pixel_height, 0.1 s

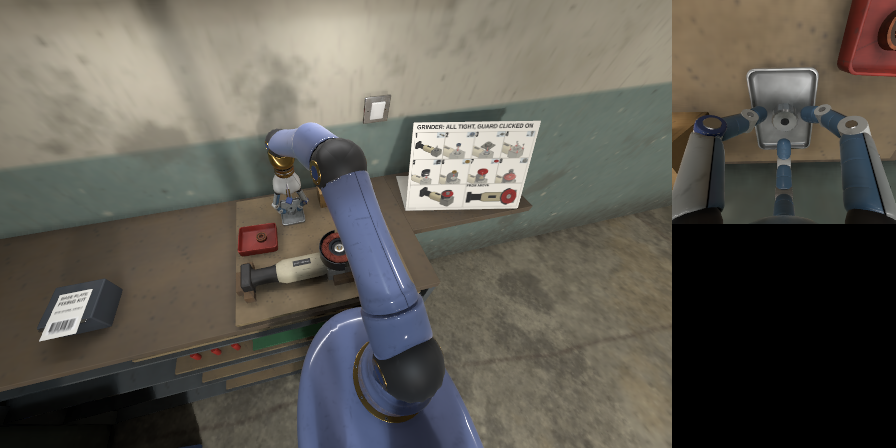R -158 647 594, -2 100 0, -96 -1 29, 44, tips 0 -30 146, 26 15 147, -26 15 146. Base. Head -14 52. Camera 697, 0 78 62, 100 0 0

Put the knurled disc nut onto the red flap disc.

R290207038500500500501i500500499m500500500 B500500500 E499500
